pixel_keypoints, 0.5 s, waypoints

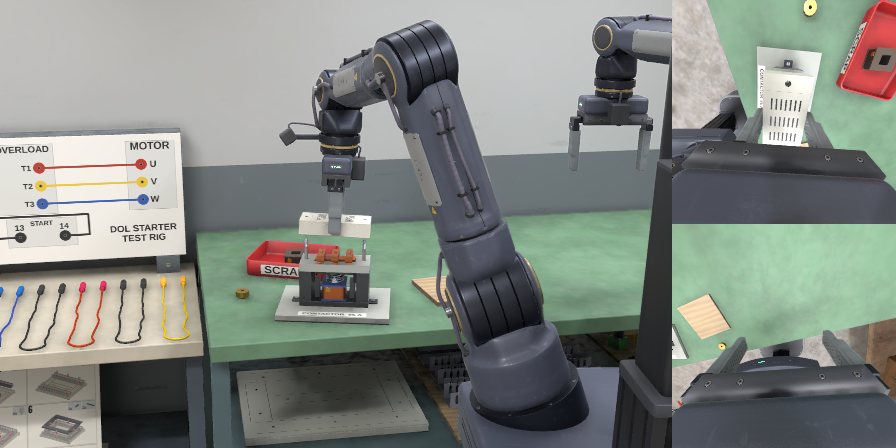R 486 -108 1557, 0 96 28, 100 -1 3, 110. L 0 -4 1484, -4 96 26, 7 -26 96, 55. Base. Camera 577, 0 -96 -29

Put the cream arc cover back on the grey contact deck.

R774309500732409500804409500 L502398502501494500497510503 B500500500
